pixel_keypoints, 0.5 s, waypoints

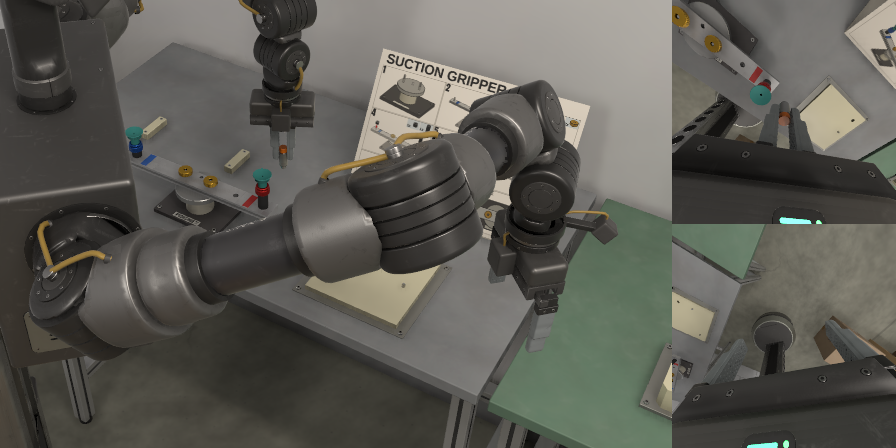R 225 104 1232, -3 74 67, 26 65 -71, 110. L -96 -132 1790, -2 74 67, 100 5 -2, 15. Base. Camera 1311, 3 -74 -67

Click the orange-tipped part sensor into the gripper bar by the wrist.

R694518500659570500699680500 L415300509422382508410381508 B500500500
